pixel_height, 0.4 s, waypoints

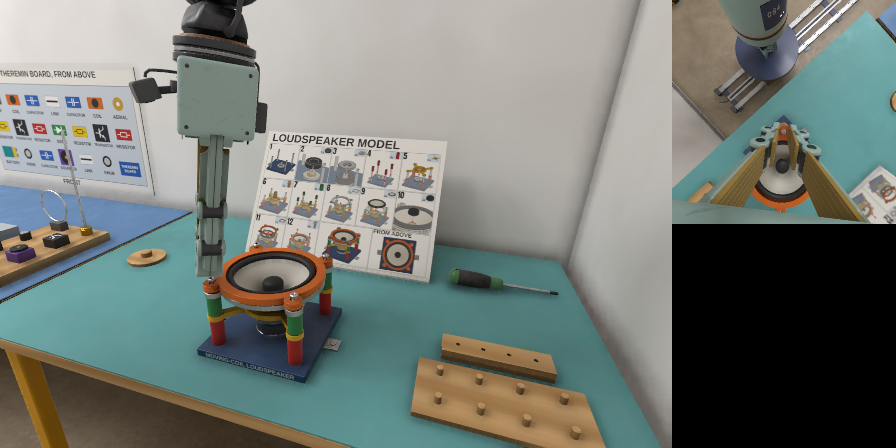R -168 219 445, -12 99 -5, -37 0 93, 18. Camera 375, 1 36 93, 100 -2 0

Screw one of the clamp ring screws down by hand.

R209267137506491486499
